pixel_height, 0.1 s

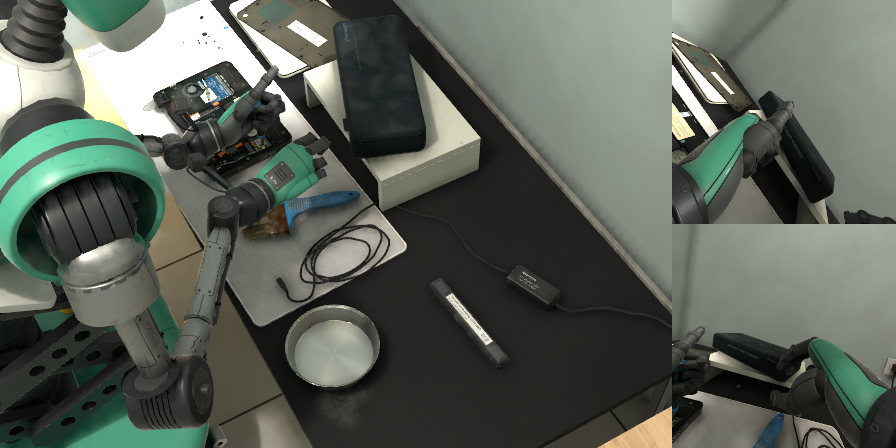R -126 1266 1110, 27 67 69, 73 -61 30, 32, tips 15 23 125, 24 70 125, 6 70 125, -10 40 66, -21 39 59. L -152 1283 1232, 98 -2 -20, -20 2 -98, 0, tips 67 -94 80, 23 -42 60, 6 -41 60, -12 -35 47, -29 -43 56. Camera 1412, -5 79 61, 100 6 0

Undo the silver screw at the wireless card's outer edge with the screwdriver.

R305156145500500500499t500500499i500500500l500500500 L293111119498481498500t498499500i500497496m500497495r500498499l500499499
